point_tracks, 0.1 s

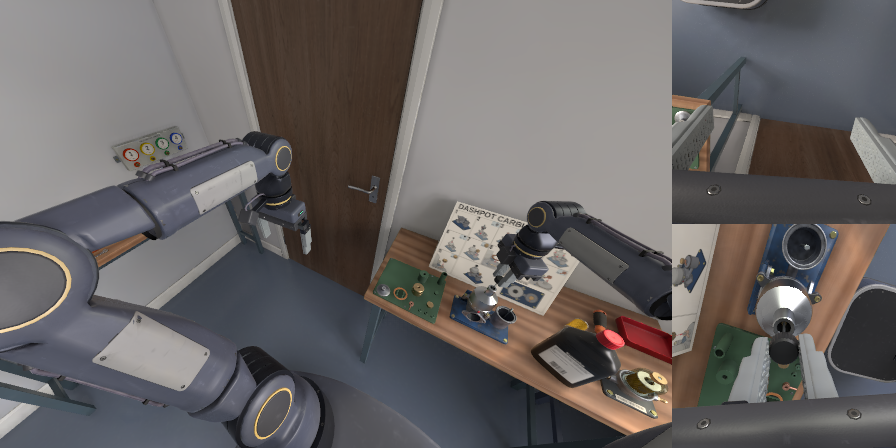R 457 150 619, 0 73 68, -10 68 -73, 22. L -123 39 551, 0 73 68, -90 -30 32, 110. Base. Camera 742, 0 -73 -68
0: (525.4, 248.9, 0.537)
1: (497.0, 270.9, 0.634)
2: (503.8, 284.0, 0.603)
10: (276.1, 199.7, 0.469)
11: (263.8, 230.7, 0.572)
12: (307.4, 247.8, 0.530)
base: (0.000, 0.000, 0.000)

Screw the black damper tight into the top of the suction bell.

0: (524.4, 250.1, 0.540)
1: (496.6, 272.4, 0.636)
2: (502.8, 284.4, 0.608)
10: (276.1, 199.7, 0.469)
11: (263.8, 230.7, 0.572)
12: (307.5, 247.8, 0.530)
